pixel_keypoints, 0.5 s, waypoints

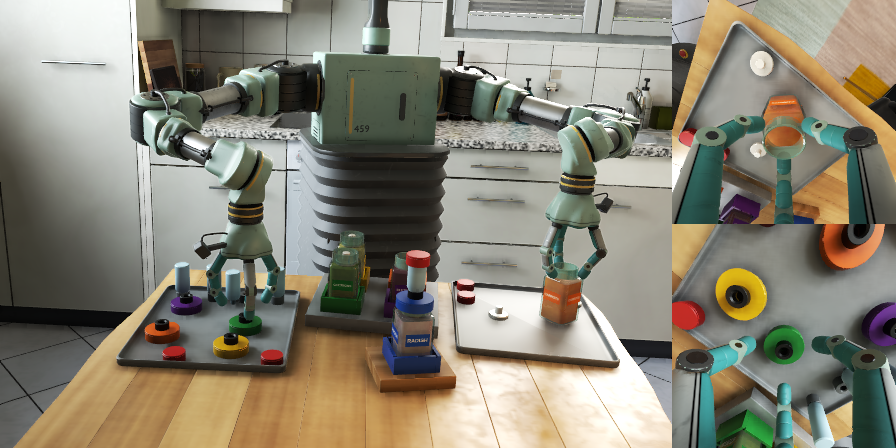R -159 137 1175, -4 96 28, -25 -28 93, 71, tips 0 -44 146, 38 22 146, -38 22 146. L 431 84 1255, -4 96 28, 86 17 -47, 48, tips 0 31 146, 29 -16 146, -27 -16 146. Base. Camera 525, 4 -96 -28

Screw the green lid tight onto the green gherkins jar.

R410517500413631498406599502t500501500i500500500m500500500 L735470499738565504713558495t500474489i469518483m532518482 B500500500
